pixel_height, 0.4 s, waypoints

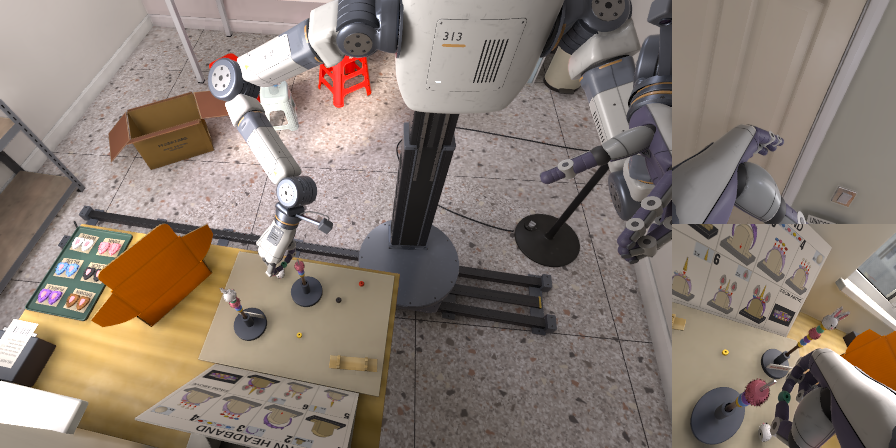R -179 883 447, -1 100 0, -64 0 -77, 4, tips 18 33 106, 19 59 107, 7 45 65, -10 41 58, -22 41 53. L 258 354 245, -81 46 -37, -28 25 93, 96, tips 15 12 123, 21 -106 124, 4 -106 125, -13 -107 122, -28 -104 102. Base. Camera 1032, -4 84 54, 100 5 0

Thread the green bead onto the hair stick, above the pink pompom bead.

R292255217500501499497t500503499i501496498m500500500r500500500l501499501 L586204678m500500500 B500500500
